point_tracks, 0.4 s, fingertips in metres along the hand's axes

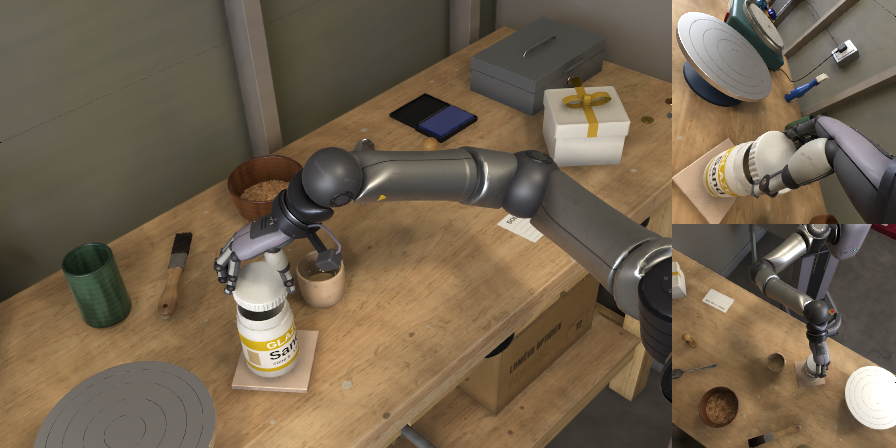R -101 81 983, 0 72 69, -100 0 1, 68, tips 12 -1 106, 16 80 107, 3 79 105, -11 78 102. Camera 1724, -9 -76 -64
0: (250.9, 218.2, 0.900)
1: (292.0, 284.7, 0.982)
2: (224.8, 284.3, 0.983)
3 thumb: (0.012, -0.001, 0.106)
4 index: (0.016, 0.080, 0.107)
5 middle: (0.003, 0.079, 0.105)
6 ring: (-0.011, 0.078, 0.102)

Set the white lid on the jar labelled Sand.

0: (264.4, 239.0, 0.908)
1: (290.9, 299.9, 0.998)
2: (235.9, 296.9, 0.994)
3 thumb: (0.015, 0.045, 0.100)
4 index: (0.015, 0.056, 0.108)
5 middle: (0.005, 0.062, 0.103)
6 ring: (-0.011, 0.079, 0.102)
